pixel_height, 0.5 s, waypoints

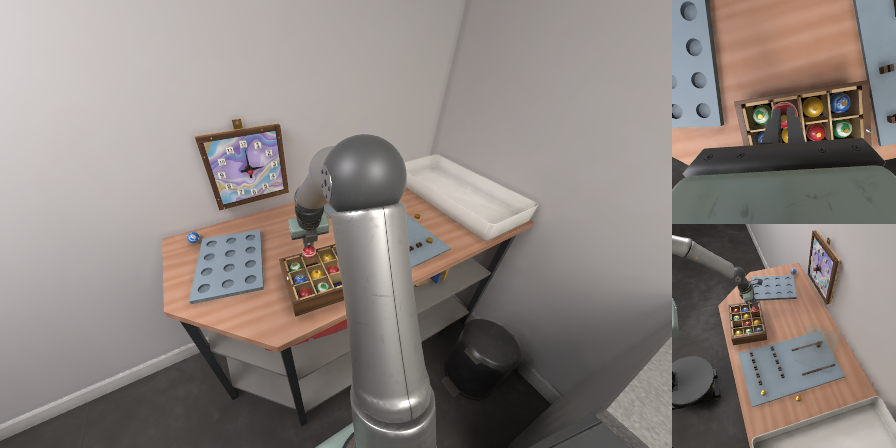R -89 570 623, -10 95 30, 95 1 30, 8. Camera 704, 0 62 78, 100 0 0

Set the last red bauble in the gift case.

R309244125499501499499
